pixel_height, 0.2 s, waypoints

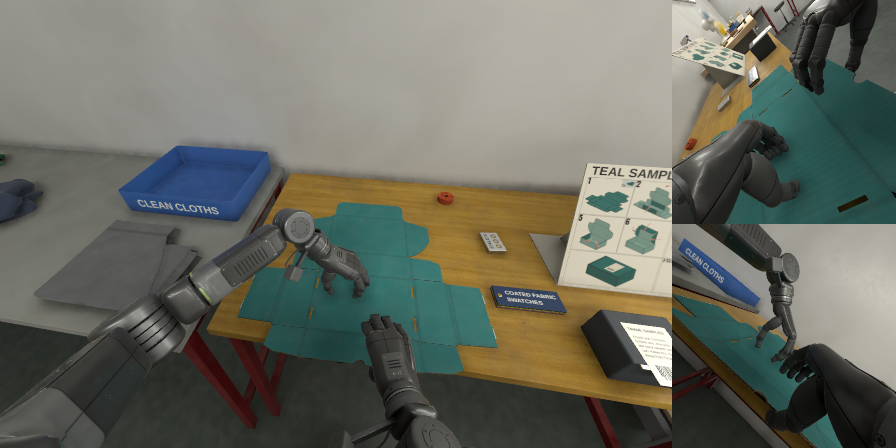R 65 548 251, -7 84 53, -12 -54 83, 56, tips 15 8 125, 21 79 125, 4 80 125, -12 80 121, -28 82 110. L 14 569 395, 1 100 0, -99 1 10, 44, tips 15 -17 124, 20 -76 125, 4 -77 125, -12 -77 122, -27 -79 109. Base. Head 7 38. Camera 587, -1 66 75, 100 1 0

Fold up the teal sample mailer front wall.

R372326066501504500483t501511499i500500500m500499500r500501500 L342293011499500501498t499497500i501498500m500500500r500500500l500499500 B500500500 E497501
